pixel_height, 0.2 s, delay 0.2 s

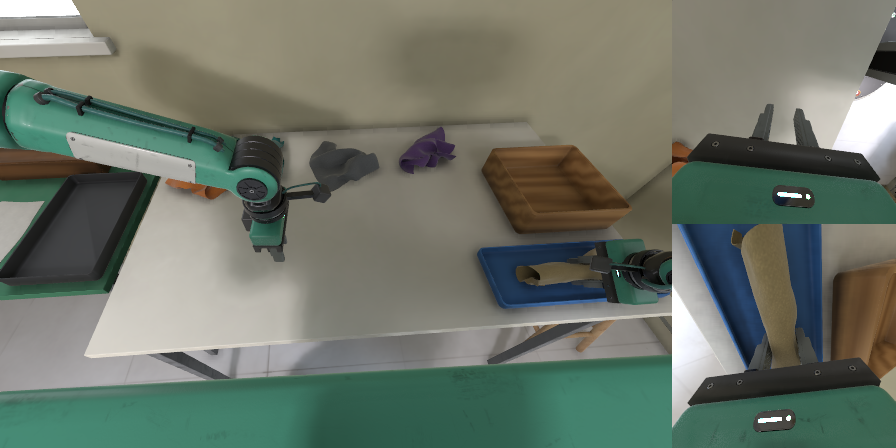R 517 540 279, -3 89 45, -6 -46 89, 33. L -113 477 300, 0 100 0, 0 0 -100, 31. Head -3 53. Camera 572, 0 80 60, 100 0 0

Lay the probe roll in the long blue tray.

R576272029488500499495 L279247095500500500500
